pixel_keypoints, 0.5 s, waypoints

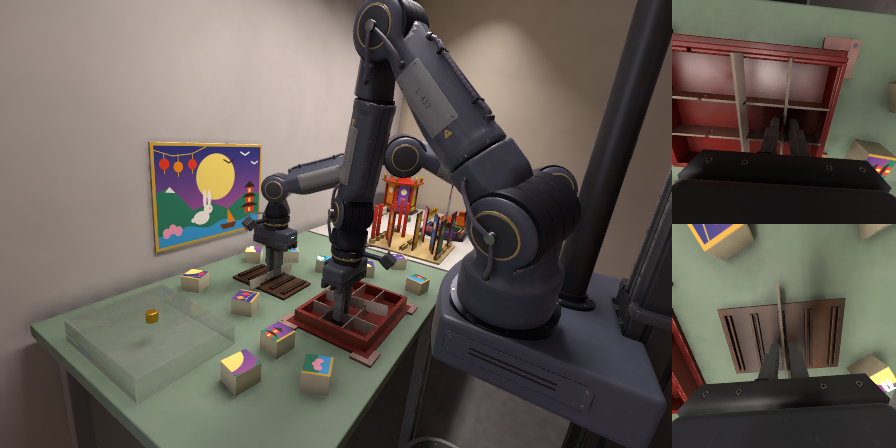R -166 123 868, -10 96 27, -85 -22 48, 14. L 11 191 703, -9 96 27, -52 18 -83, 14. Base. Camera 404, 10 -96 -27

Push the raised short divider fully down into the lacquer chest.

R439503501 L514524489496610469518595508 B500500500
